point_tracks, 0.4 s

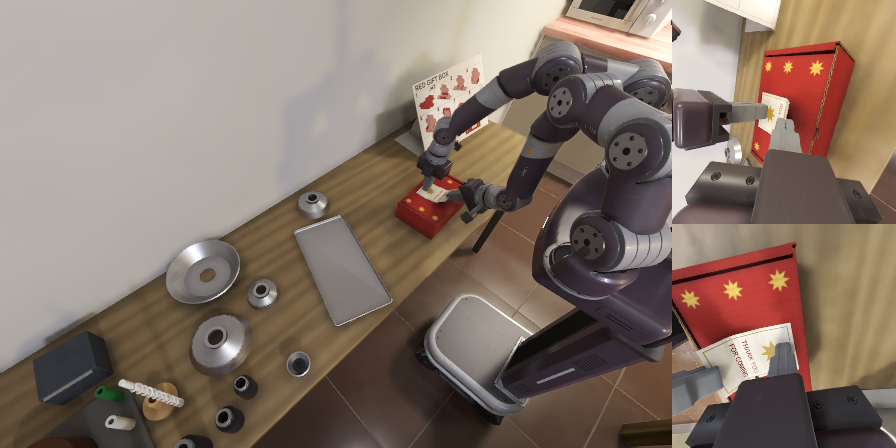R 314 -131 1049, 0 61 79, -72 -55 42, 0. L 379 -94 992, -36 -11 93, 50 82 29, 0. Base. Camera 844, -1 -61 -79
0: (435.3, 158.1, 0.953)
1: (428.6, 186.6, 1.044)
2: (423.7, 183.7, 1.053)
10: (480.8, 195.4, 0.881)
11: (452.3, 197.0, 0.995)
12: (449.9, 191.7, 0.989)
base: (0.000, 0.000, 0.000)

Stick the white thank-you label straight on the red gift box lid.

0: (434.9, 159.3, 0.957)
1: (428.4, 187.7, 1.048)
2: (423.5, 184.7, 1.056)
10: (481.5, 195.0, 0.878)
11: (453.8, 198.4, 0.994)
12: (449.7, 189.5, 0.984)
